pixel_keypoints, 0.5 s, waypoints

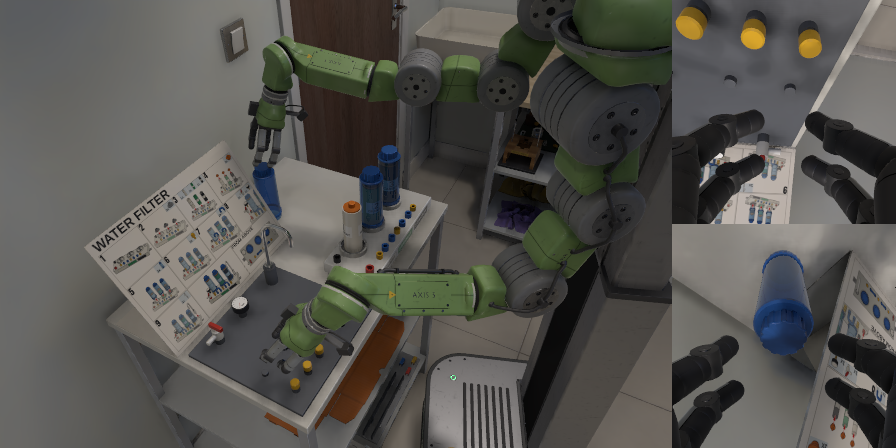R -189 -178 1283, -28 77 57, 26 63 -73, 62, tips 19 -39 146, 18 39 146, -18 39 147, -18 -39 146. L -106 235 961, -49 51 71, -35 63 -69, 28, tips 18 22 147, 18 -22 147, -18 -22 147, -18 22 147. Base. Camera 912, -5 -75 -66

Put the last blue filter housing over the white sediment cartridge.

R438370540425415539431444536t500500500i500500500m500500500r500500500 L471649501437701498449667503t500500500i500500500m500500500r500500500 B500500500
